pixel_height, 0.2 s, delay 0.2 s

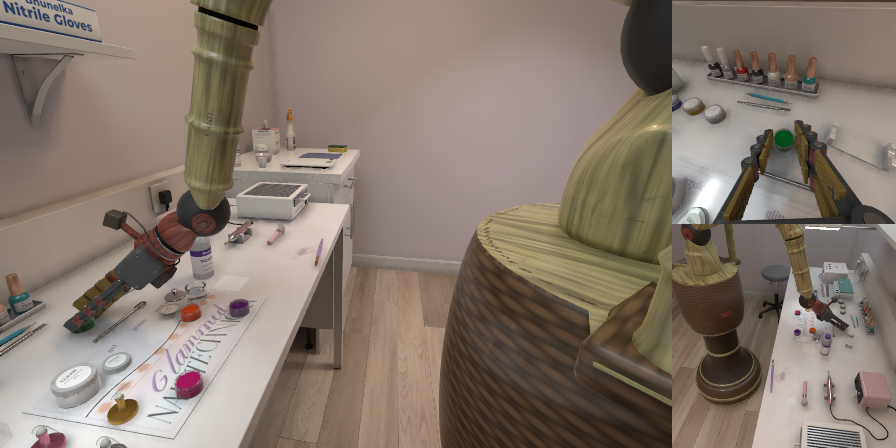R -428 343 496, -77 62 -11, -14 -1 99, 34. Camera 373, 0 34 94, 100 0 0

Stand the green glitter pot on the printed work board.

R086298057500500500495
